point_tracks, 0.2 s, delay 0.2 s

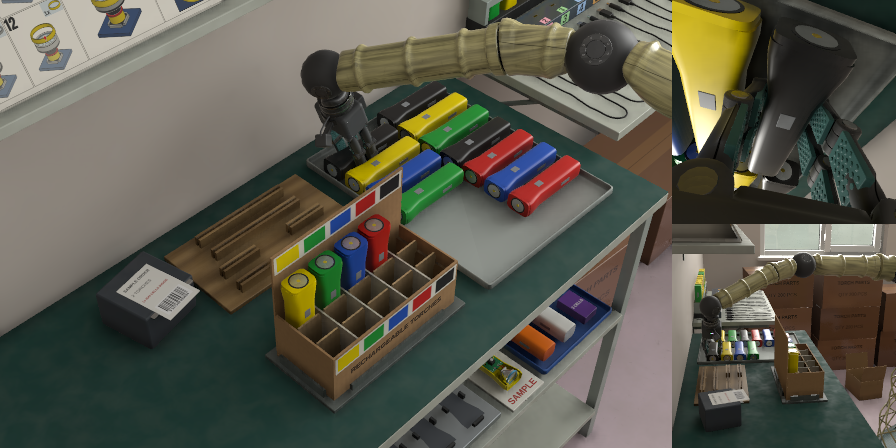R 40 -144 1999, 26 52 82, -70 -49 53, 39. Base. Camera 2108, -1 -72 -69
0: (339.9, 111.6, 1.901)
1: (366.1, 155.8, 1.983)
2: (344.7, 142.2, 2.015)
base: (0.000, 0.000, 0.000)

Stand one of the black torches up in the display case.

0: (340.9, 100.2, 1.881)
1: (365.8, 145.0, 1.964)
2: (346.4, 132.5, 1.993)
